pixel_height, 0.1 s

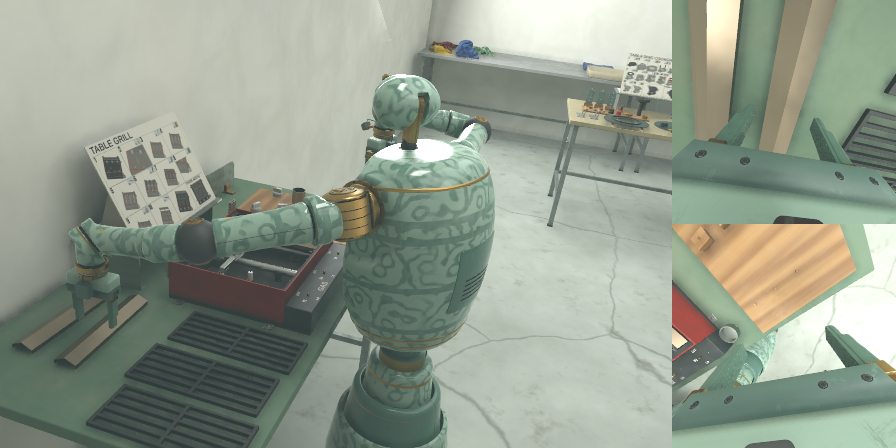R 204 684 1914, -1 100 1, 61 0 79, 110. L -484 868 1235, 0 100 0, 96 0 -28, 78. Base. Camera 925, 4 42 91, 100 -10 0

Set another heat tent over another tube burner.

R377171240 L102318038500500500500 B500500500
